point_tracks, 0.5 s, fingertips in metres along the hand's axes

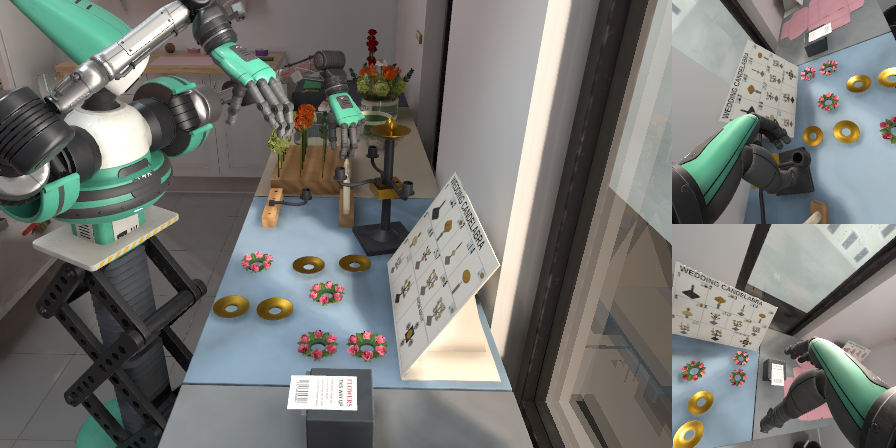R -133 -174 921, -1 88 47, 90 21 -37, 96, tips 15 -12 123, 21 106 124, 4 106 125, -13 107 122, -28 104 102. L 9 -189 1352, -7 84 54, -50 -50 71, 38, tips 15 -21 124, 24 -74 126, 6 -73 125, -10 -40 66, -21 -39 59. Base. Camera 743, 1 -89 -46
0: (254.4, 50.8, 0.865)
1: (230.6, 118.0, 0.943)
2: (287.5, 127.3, 0.900)
3 thumb: (0.015, -0.012, 0.123)
4 index: (0.021, 0.106, 0.124)
5 middle: (0.004, 0.106, 0.125)
6 ring: (-0.013, 0.107, 0.122)
7 little: (-0.028, 0.104, 0.102)
10: (342.2, 103.4, 1.286)
11: (332.8, 144.1, 1.372)
12: (344.2, 153.3, 1.331)
13 thumb: (0.015, -0.021, 0.124)
14 index: (0.024, -0.074, 0.126)
15 middle: (0.006, -0.073, 0.125)
16 ring: (-0.010, -0.040, 0.066)
17 little: (-0.021, -0.039, 0.059)
base: (0.000, 0.000, 0.000)

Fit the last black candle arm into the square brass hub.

0: (254.4, 50.8, 0.866)
1: (230.6, 118.0, 0.943)
2: (287.5, 127.3, 0.900)
10: (318.5, 109.6, 1.404)
11: (307.6, 147.6, 1.483)
12: (322.2, 155.0, 1.451)
13 thumb: (0.014, -0.021, 0.124)
14 index: (0.024, -0.074, 0.125)
16 ring: (-0.010, -0.041, 0.066)
